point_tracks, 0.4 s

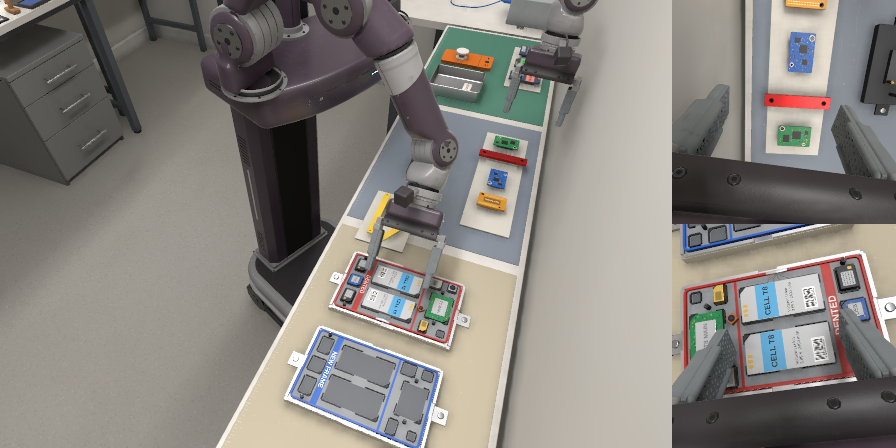R 111 85 802, -26 96 11, -92 -28 26, 94. L 408 -230 934, -11 82 56, -88 -34 34, 94. Camera 1550, 0 -67 -74
0: (416.5, 205.5, 0.790)
1: (429.0, 280.9, 0.787)
2: (367.2, 261.0, 0.817)
10: (554.8, 51.3, 0.867)
11: (505.1, 104.5, 0.953)
12: (561.8, 118.8, 0.915)

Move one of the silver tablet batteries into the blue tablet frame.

0: (415.2, 209.4, 0.798)
1: (427.8, 283.9, 0.796)
2: (366.6, 264.4, 0.826)
10: (554.5, 51.0, 0.867)
11: (504.9, 104.2, 0.954)
12: (561.5, 118.5, 0.915)
